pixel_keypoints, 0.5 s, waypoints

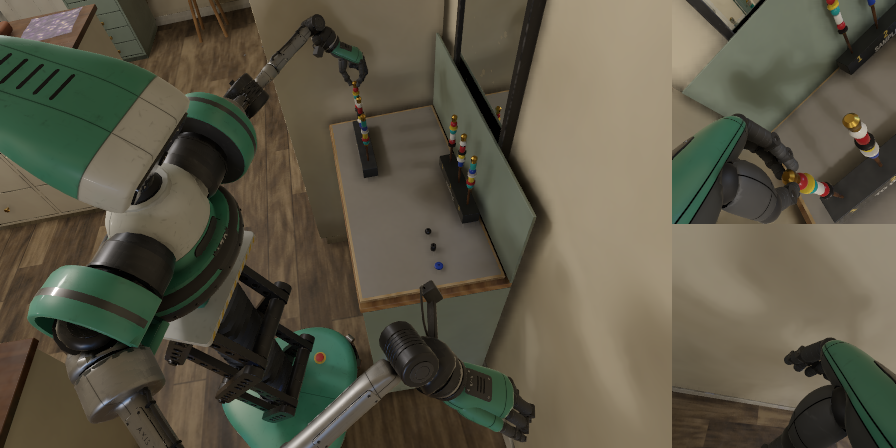R 219 272 652, 14 60 78, 96 9 -25, 96, tips 15 -12 123, 21 106 124, 4 106 125, -13 107 122, -28 104 102. L 60 -469 1402, 14 60 79, -99 5 13, 9, tips 15 -35 124, 24 -59 126, 6 -59 125, -10 -43 56, -22 -42 51. Base. Camera 1865, -14 -60 -78

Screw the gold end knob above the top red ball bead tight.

R652725499602752499681774499 L512237500514287500519287499t500490497i499508497m500506497r500500500l501501501 B500500500
